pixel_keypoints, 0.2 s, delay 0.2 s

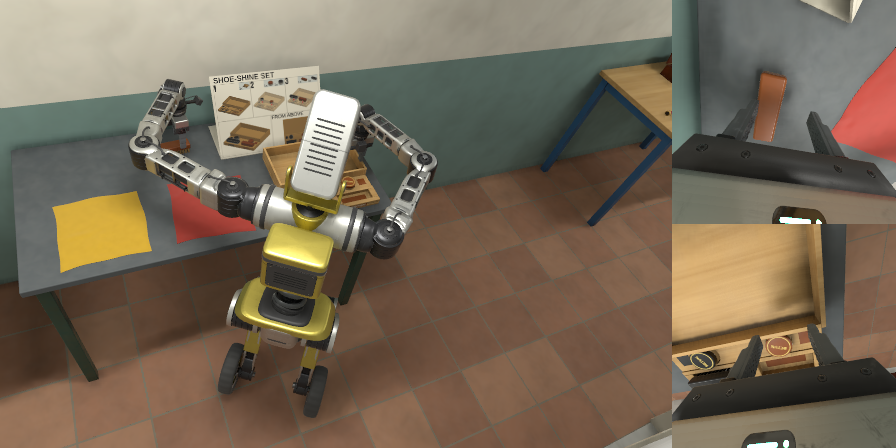R 59 -240 1805, -17 62 77, 90 -21 37, 63. L -562 -309 1748, -16 62 77, 47 73 -49, 68. Base. Camera 1337, 17 -61 -77

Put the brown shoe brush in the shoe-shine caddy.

R522366500 L334327502341379502334355502 B500500500
